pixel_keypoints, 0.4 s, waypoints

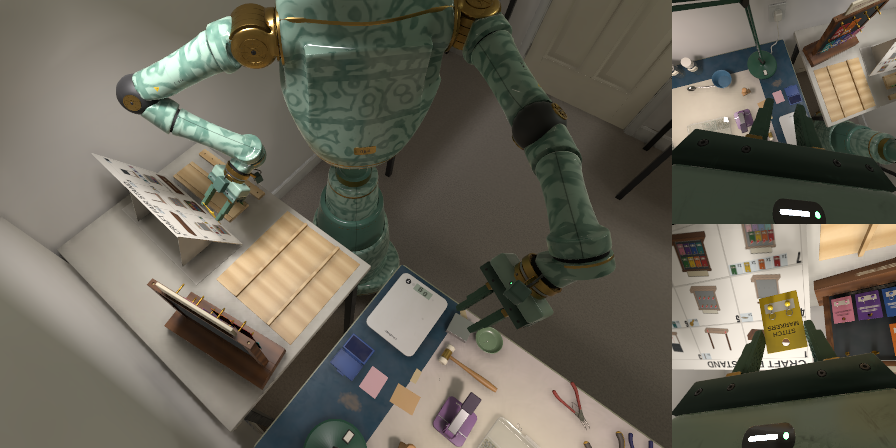R -353 -43 1123, -59 72 36, 70 68 -22, 55. L 234 161 684, -55 58 60, -35 -81 47, 30. Base. Camera 1156, 0 -50 -87

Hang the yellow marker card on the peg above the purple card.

R407492433379537424397558423 L690585500 B500500500
